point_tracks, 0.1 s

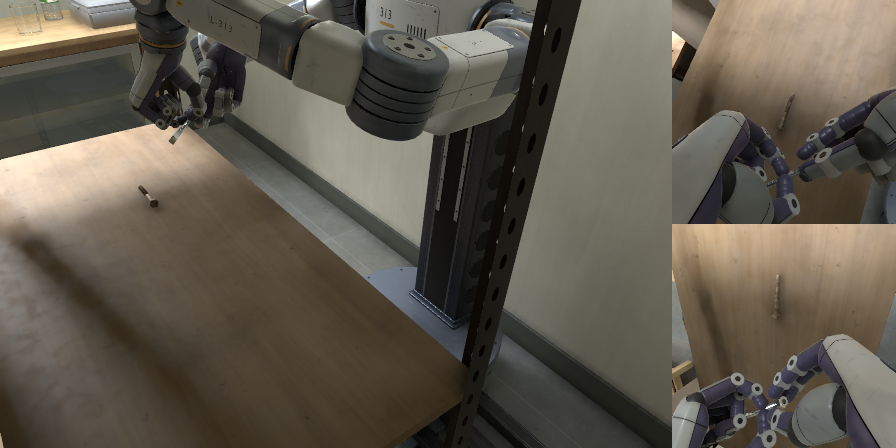R -221 -183 821, -10 67 -73, -29 68 67, 9, tips 14 35 124, 24 56 125, 6 61 125, -10 42 56, -22 42 51. L -223 -152 800, 43 66 62, 90 -28 -33, 0, tips 18 -39 107, 19 -51 107, 6 -45 63, -10 -42 56, -22 -42 51. Camera 1279, 1 -83 -56
0: (215.8, 72.4, 0.909)
1: (196.2, 99.6, 0.812)
2: (194.1, 114.9, 0.831)
3: (0.014, 0.035, 0.124)
4: (0.024, 0.056, 0.125)
5: (0.006, 0.061, 0.125)
6: (-0.010, 0.042, 0.056)
7: (-0.022, 0.042, 0.051)
10: (138.4, 58.0, 0.727)
11: (195.7, 122.2, 0.797)
12: (185.2, 126.7, 0.804)
13: (0.018, -0.039, 0.107)
14: (0.019, -0.051, 0.107)
15: (0.006, -0.045, 0.063)
16: (-0.010, -0.042, 0.056)
17: (-0.022, -0.042, 0.051)

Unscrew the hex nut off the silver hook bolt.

0: (215.9, 72.3, 0.909)
1: (196.1, 94.3, 0.805)
2: (194.4, 119.9, 0.837)
3: (0.014, 0.027, 0.124)
4: (0.024, 0.068, 0.125)
5: (0.006, 0.070, 0.125)
6: (-0.010, 0.041, 0.061)
7: (-0.022, 0.040, 0.054)
10: (139.7, 57.5, 0.726)
11: (195.7, 122.4, 0.797)
12: (184.9, 126.7, 0.804)
13: (0.020, -0.051, 0.101)
14: (0.024, -0.034, 0.091)
16: (-0.011, -0.042, 0.057)
17: (-0.021, -0.041, 0.052)
